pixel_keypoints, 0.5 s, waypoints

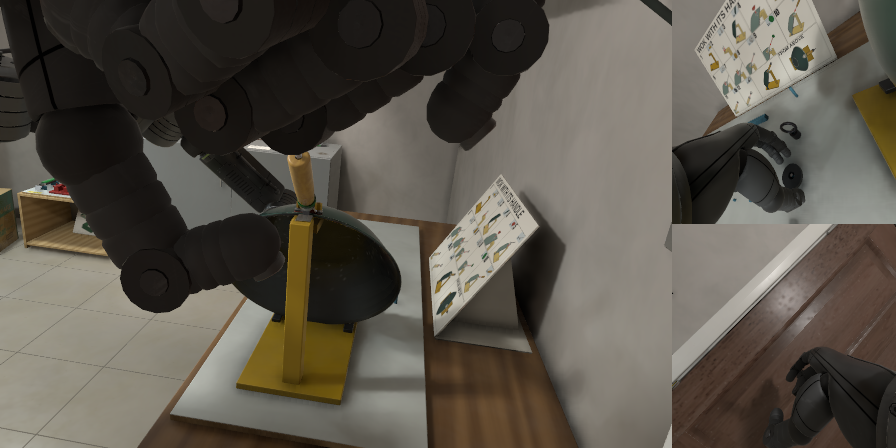R 7 -1 97, 57 80 17, 81 -50 -30, 23, tips 13 15 91, 14 64 91, 5 36 62, -9 33 56, -18 33 50. L -31 135 1128, -8 94 32, -93 5 -37, 39, tips 12 -14 105, 20 -66 105, 5 -65 105, -8 -34 55, -18 -32 50. Base. Camera 538, 8 -94 -33

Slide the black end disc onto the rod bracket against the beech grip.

R118035494441580503644395488i500501501m500500500r500500500l500500500 L489517500472593501498589503t500500500r500500500l501500499 B500500500
